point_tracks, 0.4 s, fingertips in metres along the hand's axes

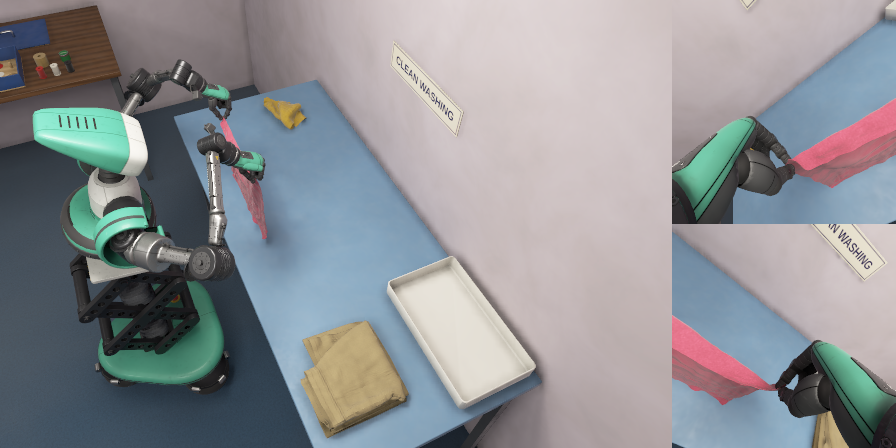R -258 -140 1598, -2 63 77, 91 -32 28, 0, tips 10 45 121, 17 50 124, 6 45 63, -10 43 56, -22 42 51. L -394 -376 1785, -2 64 77, -90 32 -30, 0, tips 16 -39 123, 17 -53 124, 7 -45 62, -10 -43 56, -22 -42 51. Base. Camera 2320, 2 -63 -77
0: (248.1, 149.5, 1.505)
1: (249.3, 179.1, 1.595)
2: (255.4, 177.2, 1.601)
3 thumb: (0.010, 0.045, 0.121)
4 index: (0.017, 0.050, 0.124)
5 middle: (0.006, 0.045, 0.063)
6 ring: (-0.010, 0.043, 0.056)
7 little: (-0.022, 0.042, 0.051)
10: (216.7, 86.3, 1.693)
11: (219.2, 116.1, 1.782)
12: (224.8, 114.6, 1.788)
13 thumb: (0.016, -0.039, 0.123)
14 index: (0.017, -0.053, 0.124)
15 middle: (0.007, -0.045, 0.062)
16 ring: (-0.010, -0.043, 0.056)
17 little: (-0.022, -0.042, 0.051)
base: (0.000, 0.000, 0.000)

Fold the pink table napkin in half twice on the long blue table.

3 thumb: (0.019, 0.070, 0.108)
4 index: (0.023, 0.024, 0.107)
6 ring: (-0.011, 0.042, 0.056)
10: (216.7, 86.3, 1.693)
11: (219.2, 116.1, 1.782)
12: (224.7, 114.6, 1.788)
13 thumb: (0.020, -0.070, 0.108)
14 index: (0.023, -0.026, 0.109)
16 ring: (-0.011, -0.043, 0.056)
17 little: (-0.021, -0.042, 0.050)
